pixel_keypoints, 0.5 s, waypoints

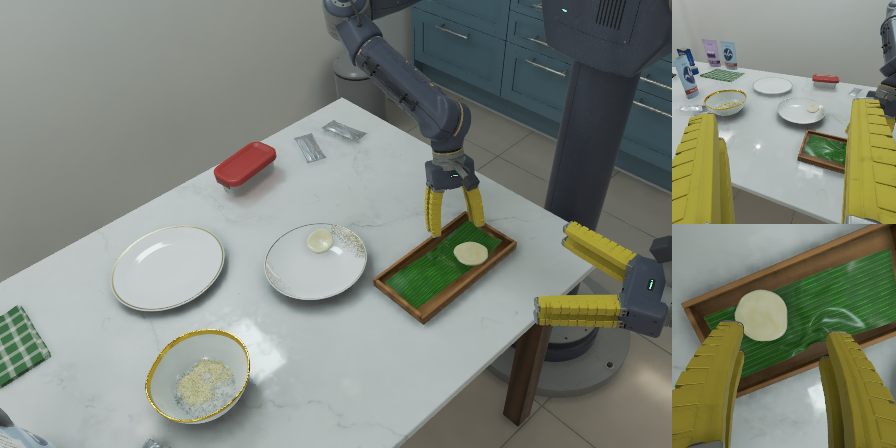R 258 7 1267, 17 90 40, -97 22 -9, 75. L 305 65 836, -85 -24 48, 48 -72 49, 110. Camera 986, -10 -72 -69

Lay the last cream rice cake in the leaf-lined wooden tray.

R558417511583491504544499511
